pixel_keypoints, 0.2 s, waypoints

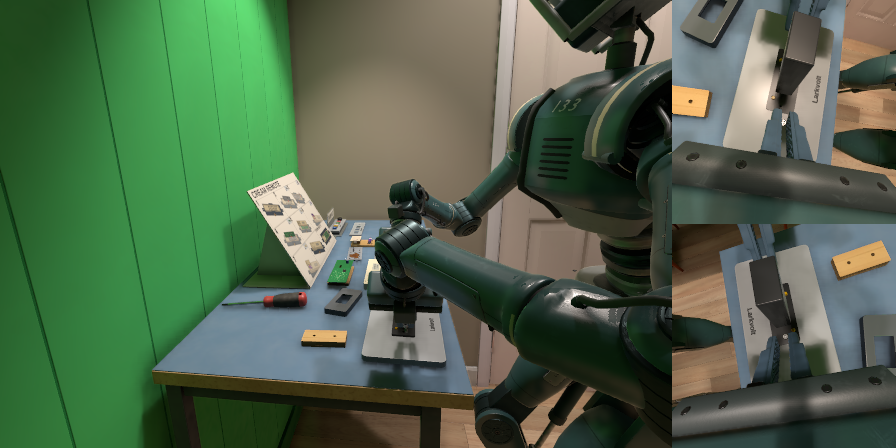R 142 127 745, -8 93 -35, -98 -1 21, 13. L 122 167 629, 16 65 74, 98 0 -20, 8. Base. Camera 381, -4 -97 -25

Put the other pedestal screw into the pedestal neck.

L566586518574639517561639515 B500500500
